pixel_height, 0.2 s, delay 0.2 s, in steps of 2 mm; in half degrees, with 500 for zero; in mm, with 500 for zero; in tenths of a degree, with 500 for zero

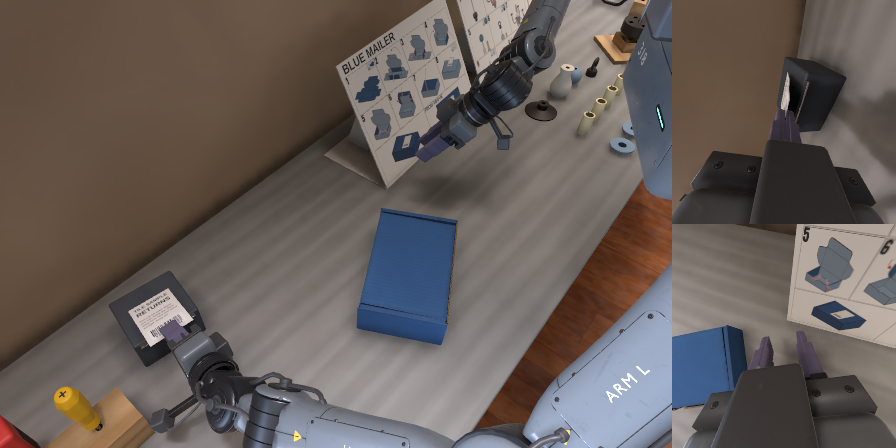R 181 688 812, -57 81 14, 24 0 97, 36. L -269 726 407, -65 31 69, 20 95 -24, 0. Base. Camera 1625, -1 75 66, 100 1 0

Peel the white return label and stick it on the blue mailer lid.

R425146468 L175316487500499500499 B500500500
